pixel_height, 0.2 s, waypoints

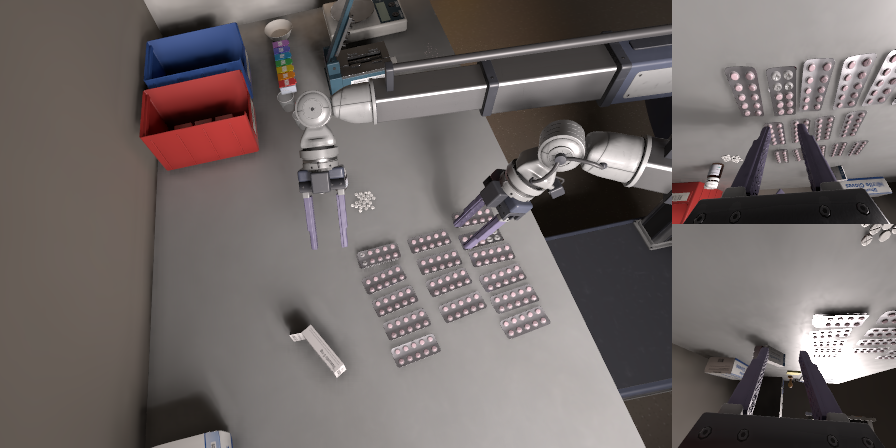R -95 711 375, 3 69 -72, 100 0 3, 44. L 161 751 400, -49 86 -12, 24 0 -97, 38. Camera 790, -10 86 50, 99 12 0

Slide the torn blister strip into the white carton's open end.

R328240079500500500500 L484228038
